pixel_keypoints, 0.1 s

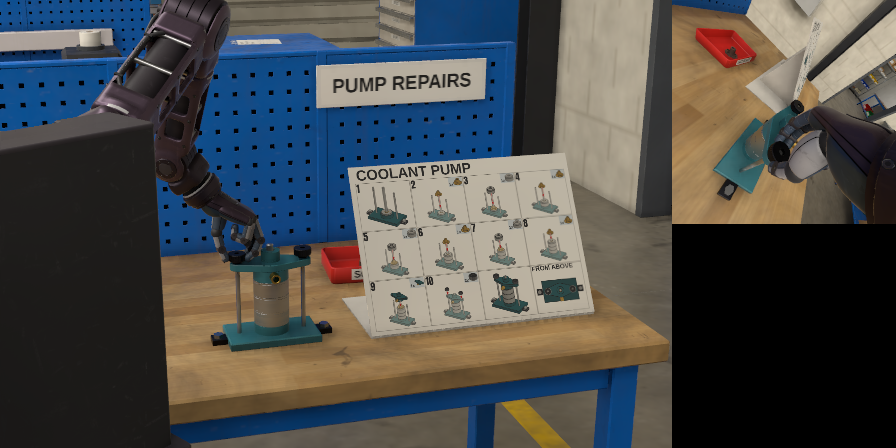R -164 51 1722, 1 95 30, 97 -8 23, 23, tips 12 20 104, 20 55 105, 6 57 105, -9 35 47, -18 35 43. Base. Camera 712, 0 -96 -30

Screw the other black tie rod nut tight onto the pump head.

R398439500393543505409544496t503516496i499494498m499492497r500500500l500500500 B500500500
